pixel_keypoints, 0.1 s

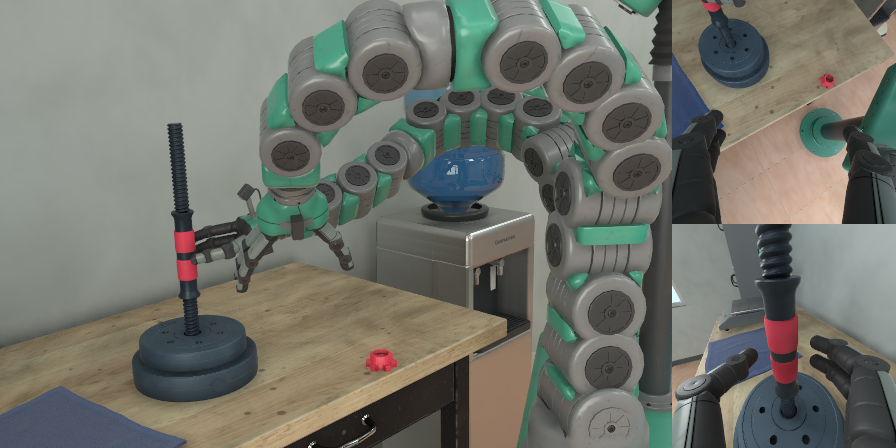R -239 49 1264, -89 32 -33, -40 -19 90, 57, tips 0 -38 145, 12 37 147, -12 37 147. L -58 63 1040, -2 71 71, 98 -14 17, 126, tips 0 75 145, 12 -74 147, -12 -74 147. Camera 553, -4 -97 -23

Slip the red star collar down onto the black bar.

R433505506376547504363531507t500500500i500500500m500500500 L459482510510562507412581515t500492500i500509500m500509500
